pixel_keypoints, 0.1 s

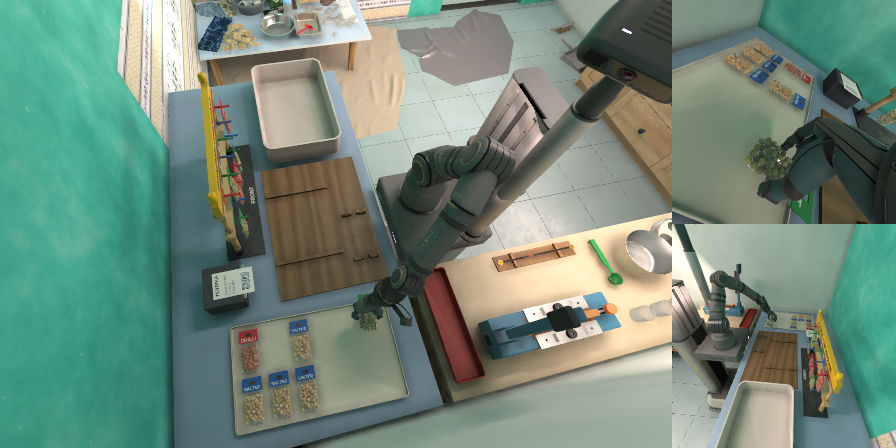R 87 262 928, 13 59 79, -99 7 11, 32, tips 13 7 104, 13 66 106, 5 37 59. Base. Camera 1001, 3 -44 -90

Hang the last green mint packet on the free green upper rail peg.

R510579529527620499515618508t500504500i499497500m500500501 B500500500
